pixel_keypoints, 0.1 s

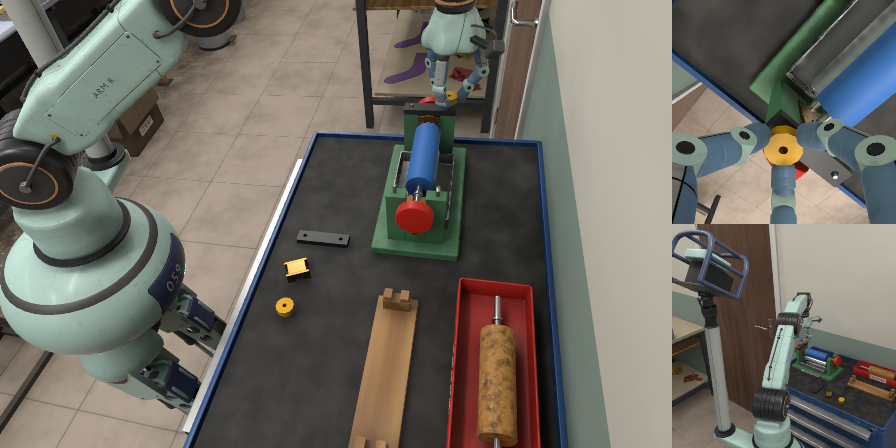R 193 -221 794, 12 67 73, -99 8 9, 22, tips 0 -19 146, 16 9 146, -17 9 146. Base. Camera 1572, -12 -67 -74

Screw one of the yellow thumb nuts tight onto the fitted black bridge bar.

R616206503619307504603309502t500511495i488492493m513493493 B500500500
